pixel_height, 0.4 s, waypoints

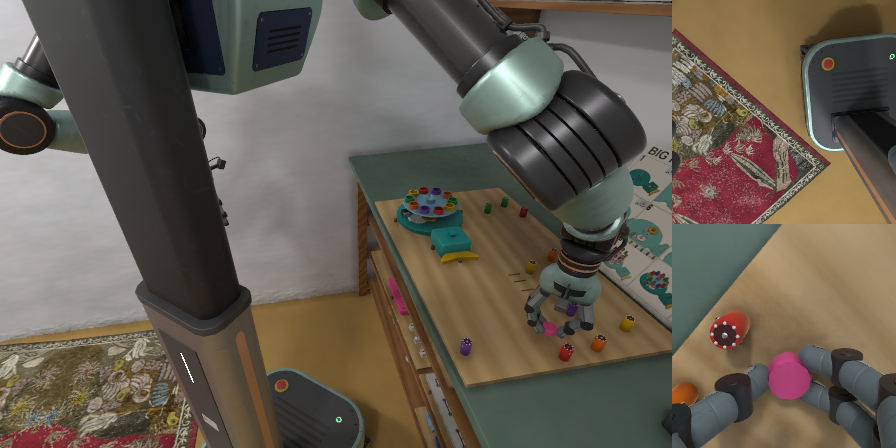R 390 560 479, 0 100 0, -82 0 58, 15, tips 0 -16 145, 12 17 146, -12 16 146. L -373 497 863, 0 100 0, 75 0 -66, 126, tips 0 75 145, 12 -74 147, -12 -74 147. Base. Camera 608, -2 54 84, 100 4 0

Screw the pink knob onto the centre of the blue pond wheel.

R506263092499452500485t500511496i500490496m500492498 L208211111500500500500 B500500500
